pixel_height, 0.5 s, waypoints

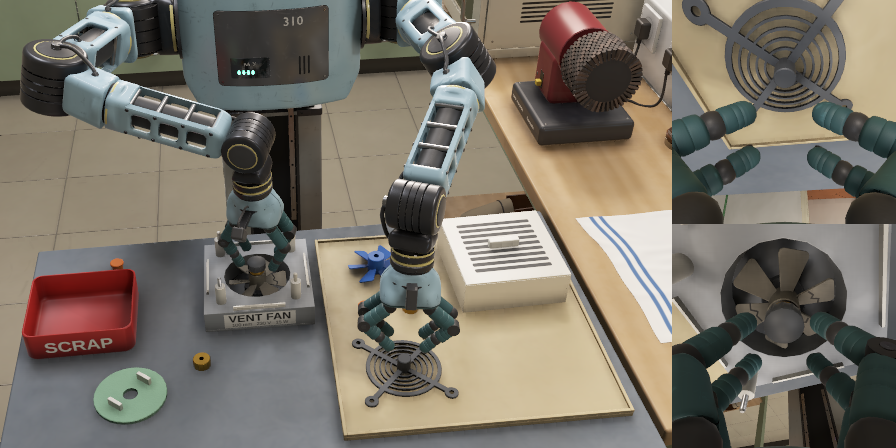R -119 907 1107, 2 100 8, -98 0 20, 38, tips 19 -28 131, 19 27 131, -19 27 131, -19 -27 131. L 103 910 900, -2 98 -21, 100 1 -5, 34, tips 19 25 109, 19 -25 110, -19 -25 110, -19 25 109. Base. Camera 977, 0 61 79, 100 0 0

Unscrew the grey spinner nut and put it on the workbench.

R267258071500640499500i500500500m500500500r500501500 L405347067500499500501t500501500i500500500m500500500r500501501 B500500500
